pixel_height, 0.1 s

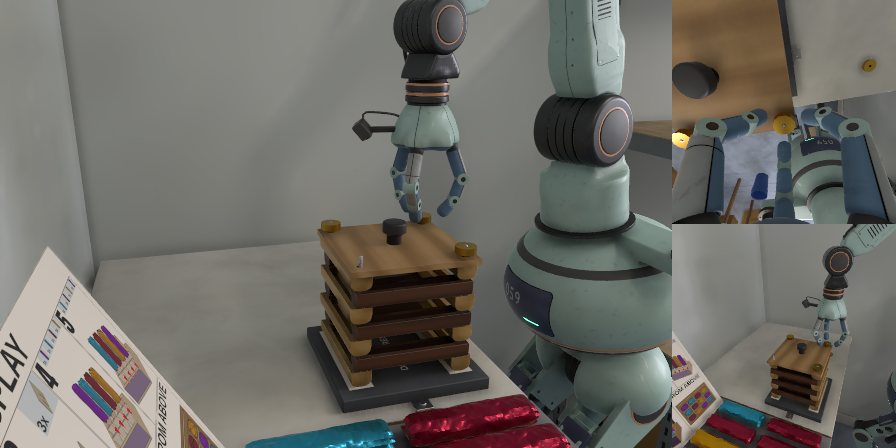R 125 240 824, 0 100 -1, 43 0 90, 44, tips 0 -30 146, 26 15 146, -26 15 147. Base. Camera 444, 0 31 95, 100 0 0

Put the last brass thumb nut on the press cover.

R419190227500482500499t500500500i500499500m500500500
